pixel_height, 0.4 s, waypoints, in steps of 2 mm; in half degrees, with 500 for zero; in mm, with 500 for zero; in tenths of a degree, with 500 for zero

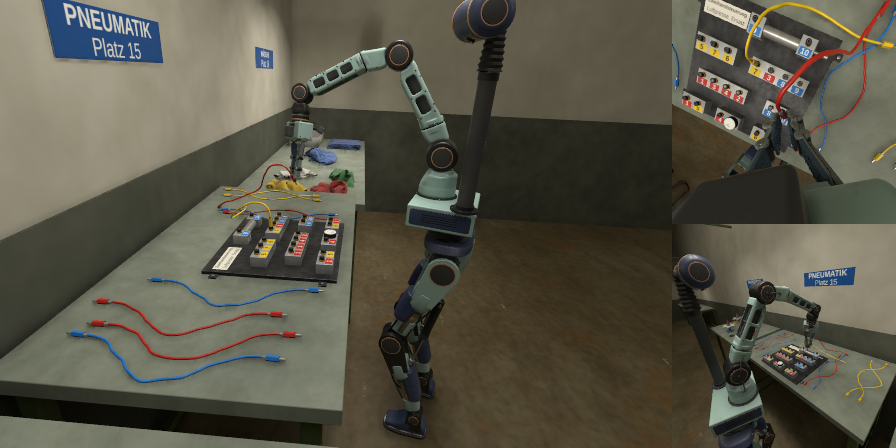R -135 349 1329, -7 97 -21, -57 14 81, 12. Base. Camera 1445, 2 38 93, 100 -4 0

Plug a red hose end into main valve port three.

R278176550483493540488
